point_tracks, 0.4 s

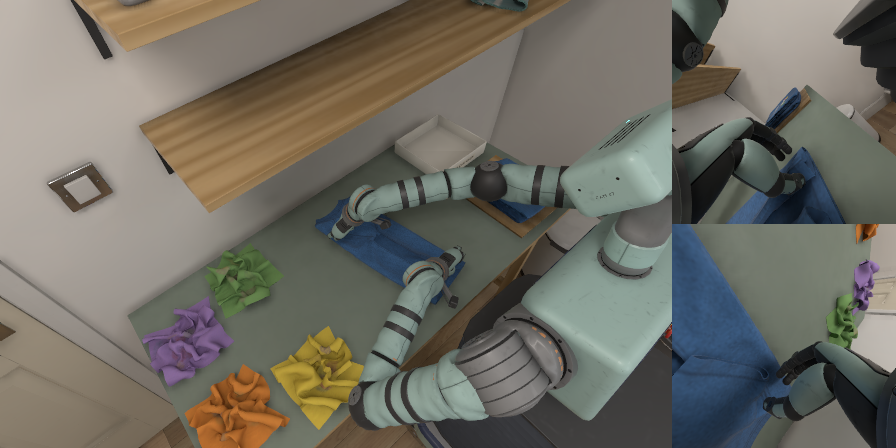R 20 12 1127, 3 -6 100, -74 67 7, 28, tips 13 19 104, 17 59 105, 3 60 106. L 319 113 1040, 32 32 89, -56 82 -9, 29, tips 13 -19 104, 18 -60 105, 3 -60 105. Base. Camera 1720, -7 -62 -78
0: (341.1, 230.4, 1.007)
1: (347.8, 221.5, 1.125)
2: (335.6, 232.5, 1.128)
3: (0.013, 0.019, 0.104)
4: (0.017, 0.059, 0.105)
5: (0.003, 0.060, 0.106)
10: (450.6, 253.7, 0.933)
11: (447.9, 272.1, 1.037)
12: (457.5, 257.2, 1.042)
13: (0.013, -0.019, 0.104)
14: (0.018, -0.060, 0.105)
15: (0.003, -0.060, 0.105)
base: (0.000, 0.000, 0.000)

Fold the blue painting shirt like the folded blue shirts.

0: (342.8, 227.0, 0.980)
1: (349.1, 221.4, 1.100)
2: (335.9, 231.8, 1.101)
3: (0.013, 0.018, 0.105)
4: (0.018, 0.060, 0.106)
5: (0.004, 0.061, 0.105)
10: (449.1, 253.8, 0.907)
11: (444.3, 275.8, 1.009)
12: (453.4, 260.5, 1.018)
14: (0.017, -0.060, 0.105)
